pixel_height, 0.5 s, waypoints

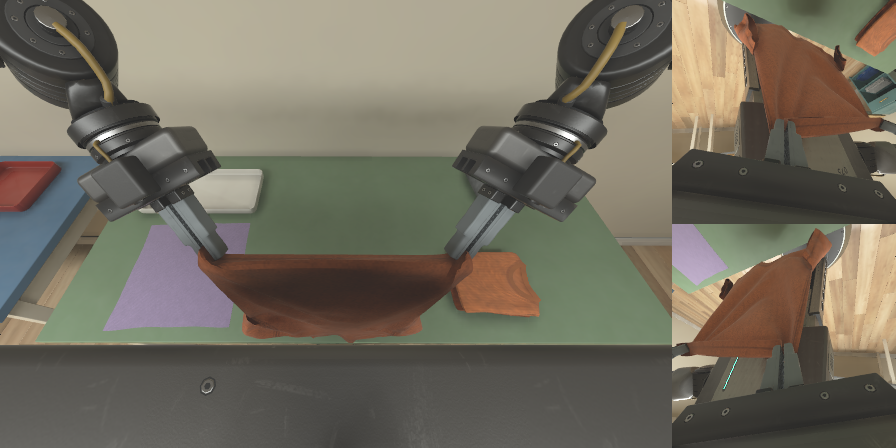R 144 251 127, -43 75 -50, 90 36 -24, 3. L -144 251 127, 43 75 -51, 90 -35 24, 3. Base. Head 0 57. Camera 696, 0 84 54, 100 0 0

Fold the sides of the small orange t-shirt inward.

R439261385500500500497 L231261385500500500497 B500500501 E499500
